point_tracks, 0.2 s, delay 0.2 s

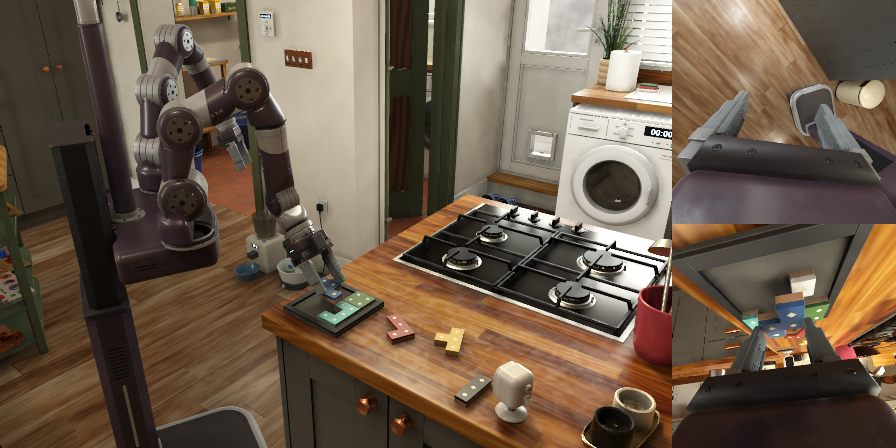R -13 138 1347, 50 87 -6, 67 -34 66, 54. L -306 -202 1942, 36 89 27, -3 30 -95, 94. Base. Camera 754, -3 -91 -42
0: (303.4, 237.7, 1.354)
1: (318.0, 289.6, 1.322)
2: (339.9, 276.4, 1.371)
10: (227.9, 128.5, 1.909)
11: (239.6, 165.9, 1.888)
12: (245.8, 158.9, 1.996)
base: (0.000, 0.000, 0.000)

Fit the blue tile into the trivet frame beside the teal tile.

0: (302.8, 239.3, 1.357)
1: (318.4, 290.2, 1.328)
2: (337.6, 279.0, 1.370)
10: (227.9, 128.6, 1.909)
11: (239.6, 166.0, 1.887)
12: (245.8, 158.9, 1.996)
